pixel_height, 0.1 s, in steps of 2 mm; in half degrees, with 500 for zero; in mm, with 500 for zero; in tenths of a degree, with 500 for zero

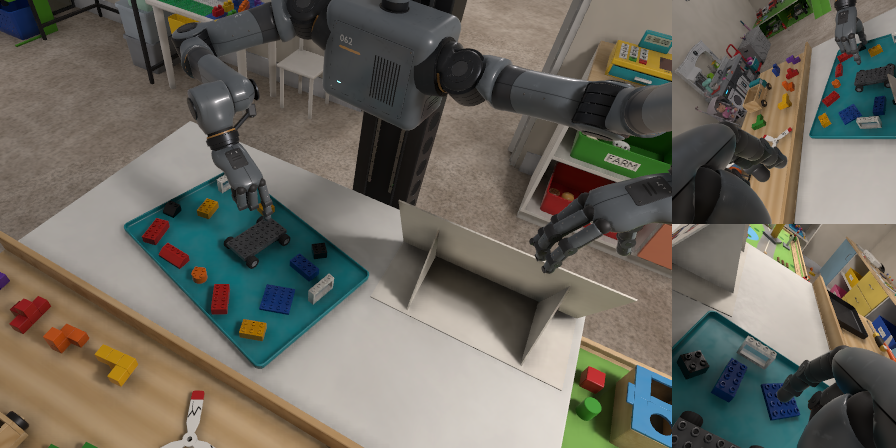R -126 699 707, 0 100 -1, 62 -1 -79, 56, tips 17 -3 124, 28 95 125, 6 44 75, -13 40 67. L 371 446 405, 0 100 0, 100 0 4, 96, tips 17 13 122, 29 -106 123, 6 -107 125, -18 -107 121. Base. Camera 1607, 6 72 69, 100 -8 0

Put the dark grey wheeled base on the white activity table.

R252215433499500499494t500502500i500498500m500501500r500500499 L582246581 B500500500
